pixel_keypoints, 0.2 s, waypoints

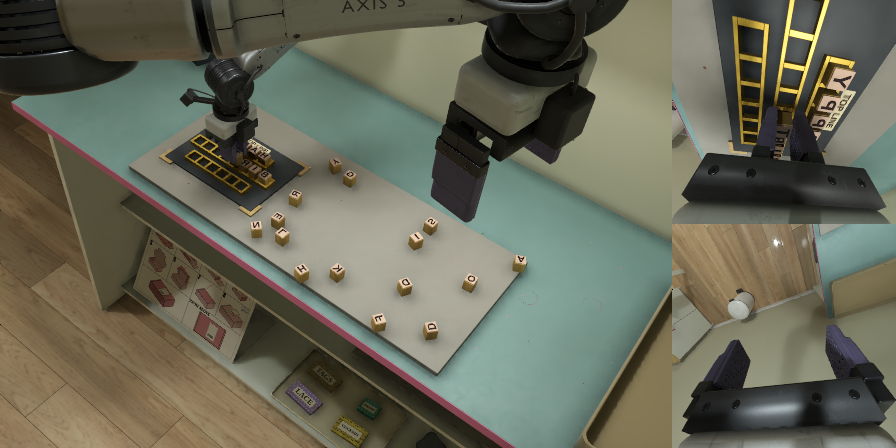R 128 -45 587, -6 67 74, 74 -46 48, 94. L -208 -149 1511, -6 67 74, 62 -56 56, 19. Base. Camera 1082, 6 -67 -74

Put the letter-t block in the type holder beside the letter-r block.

R700218500 L394325504401390500394398507
